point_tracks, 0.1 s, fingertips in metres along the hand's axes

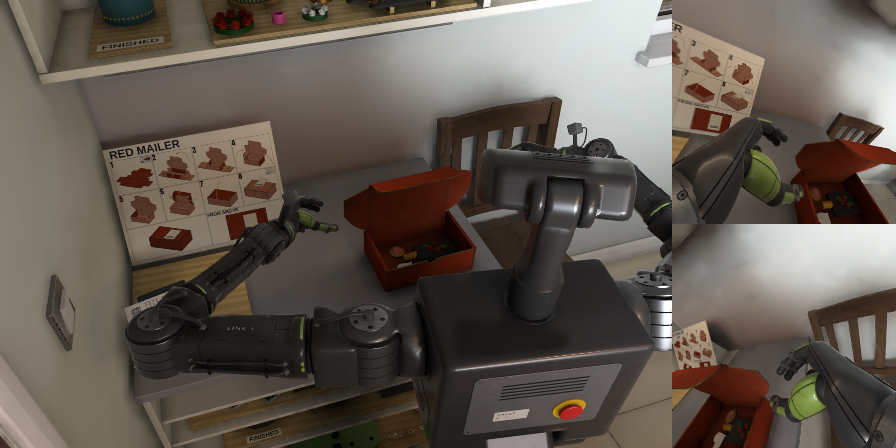R 410 -128 1365, -83 52 21, -22 -65 73, 30, tips 15 24 124, 24 69 125, 6 69 125, -10 40 66, -21 39 60. L -26 -16 1251, 79 9 60, 44 59 -68, 69, tips 15 -6 124, 23 -88 125, 6 -91 125, -10 -40 66, -21 -39 59. Base. Camera 1794, -3 -75 -66
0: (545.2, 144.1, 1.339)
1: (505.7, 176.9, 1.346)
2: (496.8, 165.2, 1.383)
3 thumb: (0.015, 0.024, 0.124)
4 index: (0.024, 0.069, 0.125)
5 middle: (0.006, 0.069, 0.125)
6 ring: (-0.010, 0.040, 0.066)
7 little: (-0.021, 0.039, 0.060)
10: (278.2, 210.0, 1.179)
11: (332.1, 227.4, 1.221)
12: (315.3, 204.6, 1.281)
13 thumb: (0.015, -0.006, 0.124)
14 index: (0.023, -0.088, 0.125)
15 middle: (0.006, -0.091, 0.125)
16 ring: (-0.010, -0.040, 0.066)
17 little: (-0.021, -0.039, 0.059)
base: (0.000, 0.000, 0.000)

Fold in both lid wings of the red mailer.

0: (539.6, 142.6, 1.347)
1: (500.2, 175.1, 1.355)
2: (491.6, 163.5, 1.391)
6 ring: (-0.010, 0.040, 0.067)
10: (278.1, 206.2, 1.192)
11: (329.1, 220.8, 1.241)
12: (317.6, 204.6, 1.284)
13 thumb: (0.015, -0.021, 0.124)
14 index: (0.023, -0.077, 0.125)
15 middle: (0.006, -0.079, 0.125)
16 ring: (-0.011, -0.040, 0.067)
